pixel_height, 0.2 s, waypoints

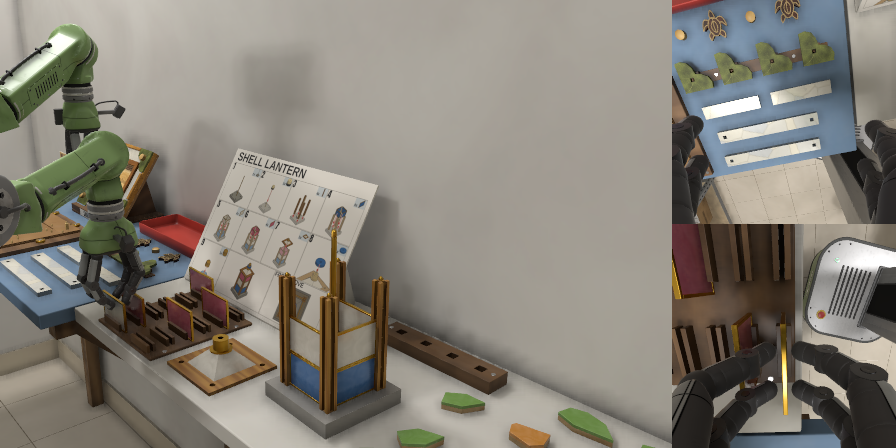R -392 499 1128, -1 100 0, -74 0 -67, 12, tips 18 -14 147, 18 14 147, -18 14 147, -18 -14 147. L -520 338 1402, 0 100 0, 47 0 -88, 126, tips 18 74 147, 18 -74 147, -18 -74 147, -18 74 147. Base. Camera 561, 0 30 95, 100 -1 0

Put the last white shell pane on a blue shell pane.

R113296062500500500491t500505500i500495500m500495500r500505500 L085171224500500500500 B500500500
